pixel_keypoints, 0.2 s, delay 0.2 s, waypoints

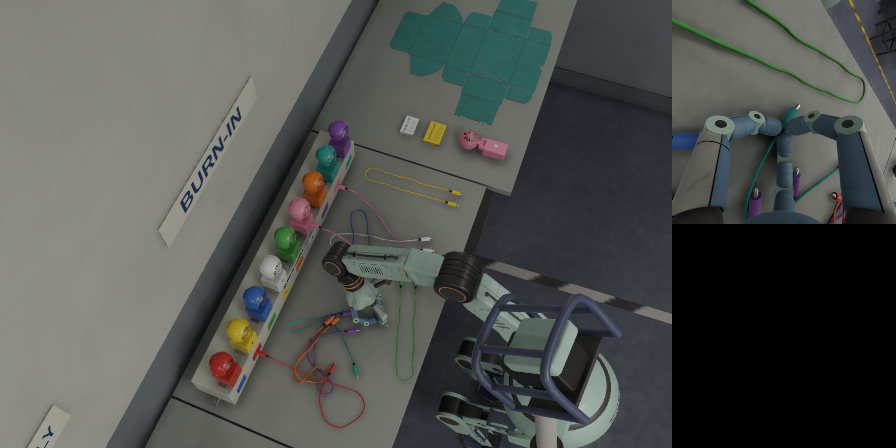R 123 280 1959, 46 74 49, -34 66 -67, 8, tips 0 -12 133, 11 6 133, -10 7 133. Base. Camera 1868, -4 -47 -88

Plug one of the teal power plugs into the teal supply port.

R523600501542638499539645501t500503498i495497497m504496496 B500500500
